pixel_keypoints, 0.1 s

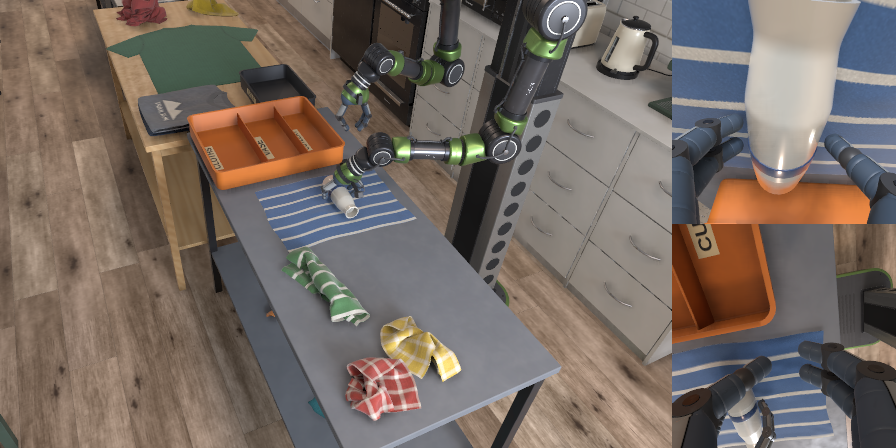R 54 -320 1785, -5 76 65, 94 -18 28, 23, tips 0 -20 144, 12 21 146, -12 21 146. L 9 -98 1710, -23 43 87, -91 23 -36, 72, tips 0 45 145, 12 -44 147, -12 -44 147. Base. Camera 1083, 5 -75 -65

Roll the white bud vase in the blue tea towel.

R520306501513357501523355500t500502500i500497500m500498500 L512418494487453493517442495t500501500i500499500m500499500 B500500500
